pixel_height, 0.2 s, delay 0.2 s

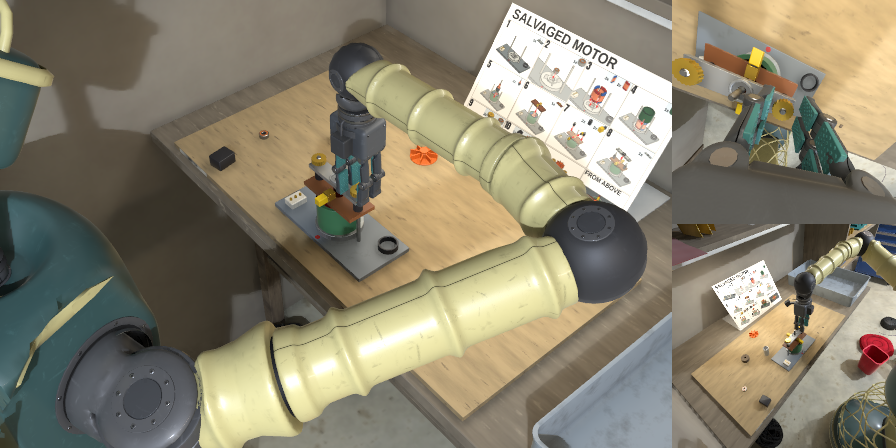R 11 906 1020, 0 100 0, 71 0 -70, 36. Base. Camera 1068, -2 70 71, 100 3 0

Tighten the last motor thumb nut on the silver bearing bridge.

R358184162500403500500 B500500500
